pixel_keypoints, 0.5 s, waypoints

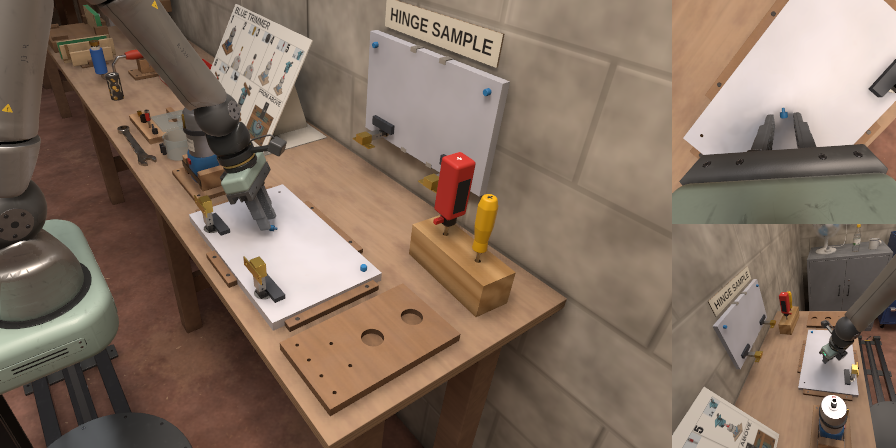R -135 -11 1001, 31 80 51, -19 58 -80, 27. Camera 624, 1 -81 -58

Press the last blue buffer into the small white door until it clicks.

R406423509434491506428510511
